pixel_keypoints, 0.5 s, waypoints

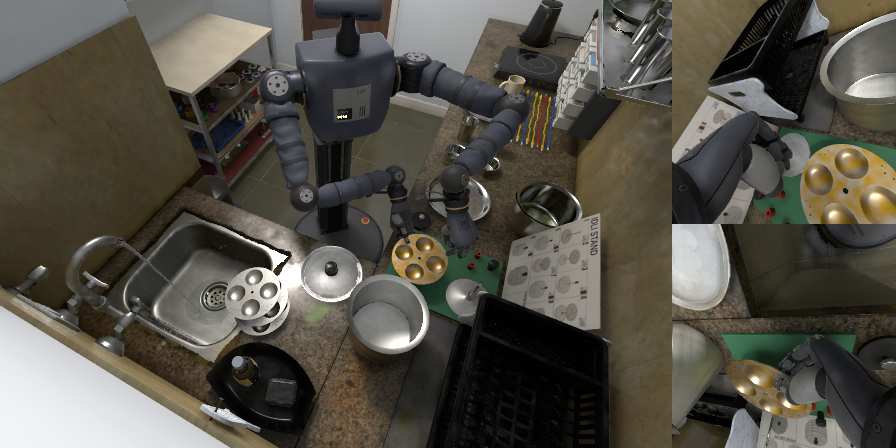R 237 58 1121, 32 85 -42, -6 46 89, 0, tips 16 41 123, 22 53 125, 3 51 124, -12 50 120, -27 57 108. L 325 81 962, -1 59 81, -34 -76 55, 0, tips 21 -44 80, 17 -48 125, 6 -44 75, -10 -40 66, -22 -39 60. Base. Camera 1028, 1 -59 -81

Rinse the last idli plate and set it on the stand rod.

R554476504570514494568519493t504538476i497477487m502490495r501497498l500500500 L624506499609537500613546500t500500500i500500500m500499499r500500500l500500500 B500500500
